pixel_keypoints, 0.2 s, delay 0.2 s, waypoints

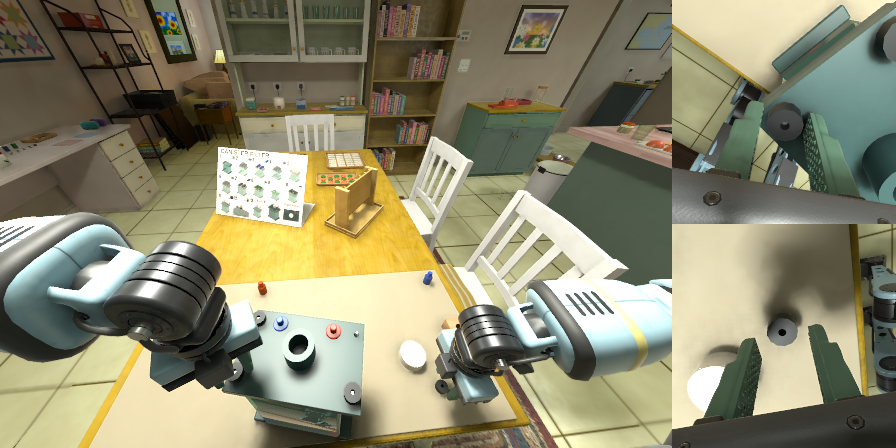R 238 337 478, 0 78 62, 9 62 -78, 37. L -158 226 345, 0 78 62, 87 -30 38, 32. Base. Camera 617, 0 -78 -62

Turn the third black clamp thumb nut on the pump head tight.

R630699500604711500616758500 L368661498408695516384740480 B500500500
